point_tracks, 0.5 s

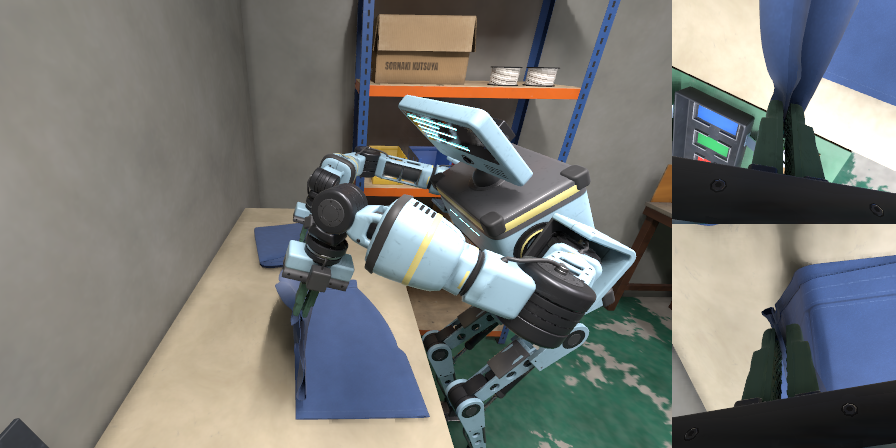R -101 59 1015, -33 85 41, 94 26 22, 6. L -62 152 588, -33 85 41, 94 26 22, 4. Base. Camera 676, 1 -89 -45
0: (314.3, 208.5, 0.966)
1: (298.4, 241.0, 1.012)
2: (306.6, 243.1, 1.018)
10: (321.4, 253.3, 0.539)
11: (306.9, 308.7, 0.591)
12: (294.1, 306.0, 0.586)
base: (0.000, 0.000, 0.000)

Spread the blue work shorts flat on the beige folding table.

0: (308.5, 210.2, 0.968)
1: (292.7, 242.1, 1.015)
2: (300.1, 244.2, 1.020)
10: (295.2, 252.8, 0.538)
11: (280.6, 307.8, 0.589)
12: (269.8, 305.1, 0.585)
